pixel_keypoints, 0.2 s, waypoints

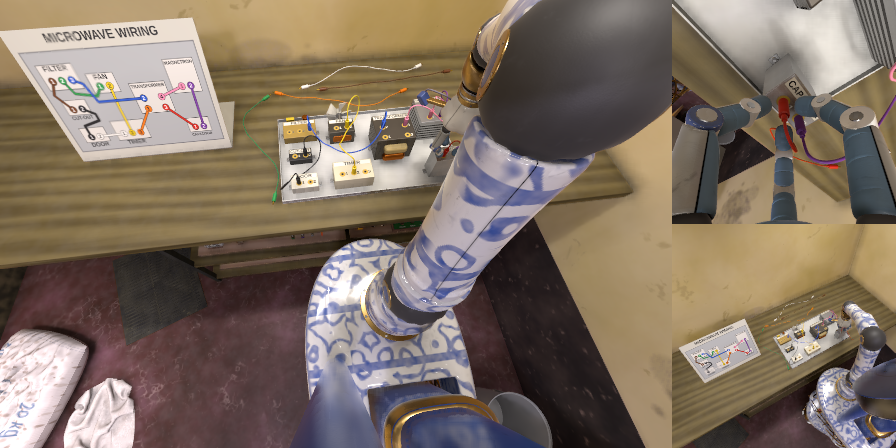R 272 -185 630, 8 38 92, 85 -51 14, 25, tips 0 -21 146, 17 10 146, -17 10 146. Base. Head -7 66. Camera 1456, 0 -41 -91

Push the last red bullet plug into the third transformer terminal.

R629328499601393498618378499t500499500i503501500m498501500 B500500500
